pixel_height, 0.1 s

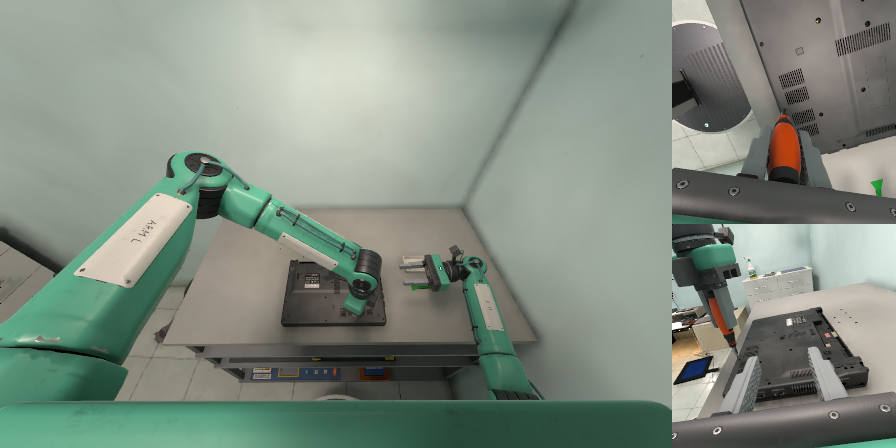R 226 644 390, -99 12 -1, -1 0 100, 50. L 64 641 275, 0 100 0, 47 0 88, 26. Base. Head 0 46. Camera 762, 0 72 69, 100 0 0

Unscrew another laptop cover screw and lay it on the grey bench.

R404274118 L357307122500560500474 B500500500
